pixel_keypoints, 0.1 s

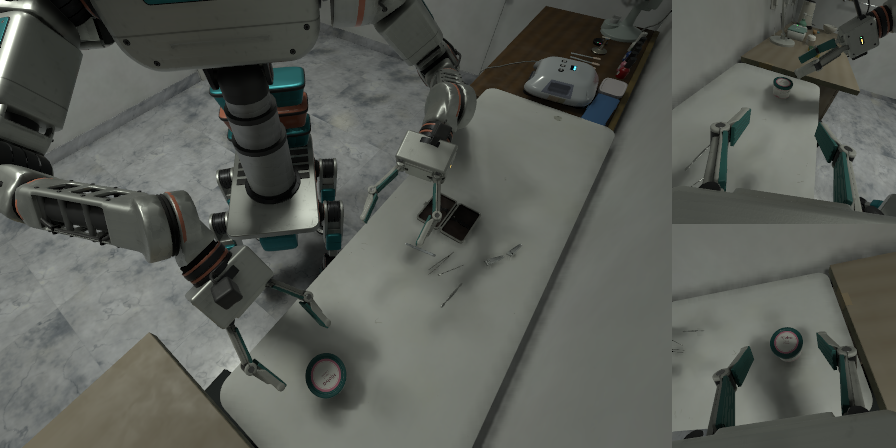R -57 192 478, 61 73 32, -58 68 -44, 98. L 106 6 579, -44 89 -10, -87 -39 31, 100. Camera 627, -3 -57 -82

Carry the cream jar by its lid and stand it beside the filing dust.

R397591467477622473426721470 L582419500527485500586522500
